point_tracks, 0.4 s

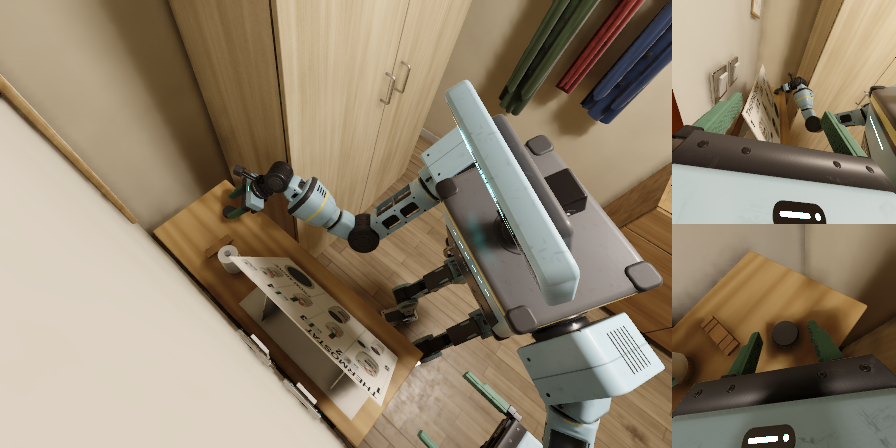R -327 -59 1020, -79 36 49, -10 -87 48, 64. L 182 295 518, -69 -62 38, 72 -60 34, 110. Base. Camera 921, 6 -49 -87
0: (257.2, 188.8, 0.961)
1: (230.8, 215.9, 1.000)
2: (232.2, 193.4, 1.040)
10: (515.9, 475.3, 0.472)
11: (471.9, 376.1, 0.540)
12: (422.9, 440.6, 0.496)
base: (0.000, 0.000, 0.000)

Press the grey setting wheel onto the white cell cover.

0: (253.8, 193.3, 0.976)
1: (227.9, 219.7, 1.015)
2: (229.4, 197.5, 1.055)
10: (515.7, 475.3, 0.472)
11: (471.8, 376.1, 0.540)
12: (422.7, 440.6, 0.496)
